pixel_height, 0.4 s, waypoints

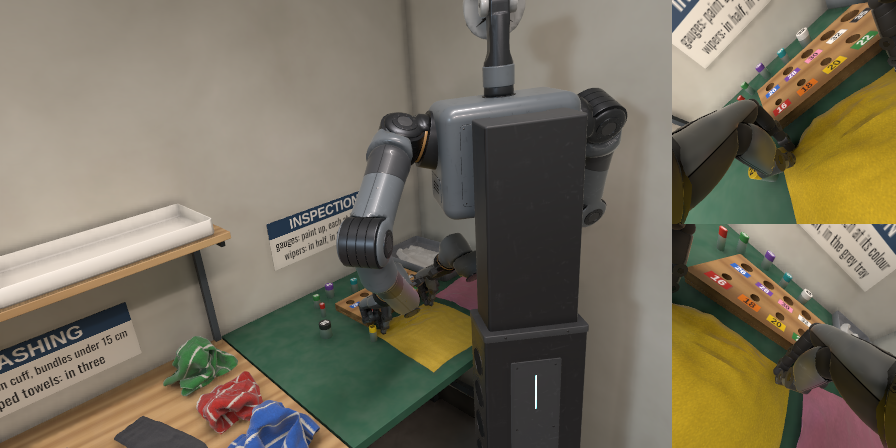R 185 753 1292, 0 100 -2, -58 1 81, 0, tips 15 40 124, 24 48 124, 6 45 64, -14 43 56. L 27 754 1177, 0 100 1, 58 0 -81, 0, tips 17 -32 123, 24 -48 124, 6 -45 63, -14 -43 57. Base. Camera 770, -4 34 94, 99 13 0

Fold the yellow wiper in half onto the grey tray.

R427298023500500500515t502483500i502522501m500499509r500497510 L379327015500500500500t500493498i499506497m500500500r500500500 B500500500
